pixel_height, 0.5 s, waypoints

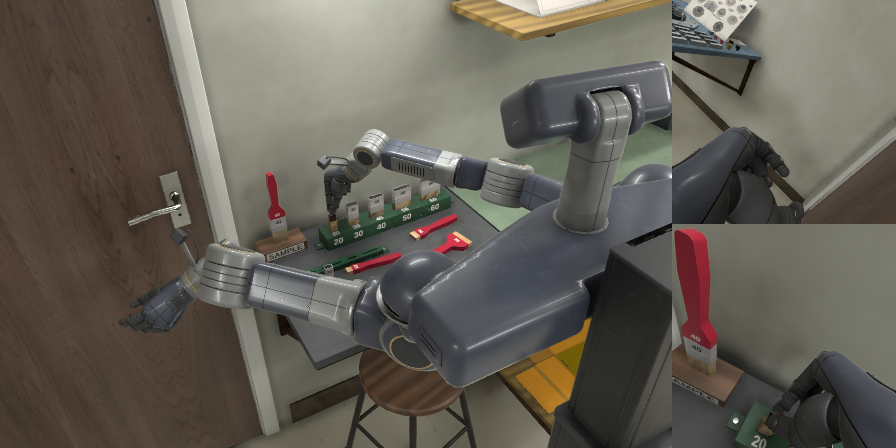R -73 851 1201, -22 97 -15, -43 4 90, 0, tips 16 36 125, 17 51 125, 6 45 66, -10 42 59, -22 41 53. L -488 841 851, -86 44 24, 24 -4 97, 18, tips 15 -24 125, 16 -70 126, 6 -44 74, -10 -40 66, -21 -39 59. Base. Camera 959, -4 60 80, 100 7 0

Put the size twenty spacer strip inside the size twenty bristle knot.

R331214087t505538480i506470482m500500499r500501499l501500499 L129312118500500500499t500500500i500500500m500500500r500500500l500500500 B500500500
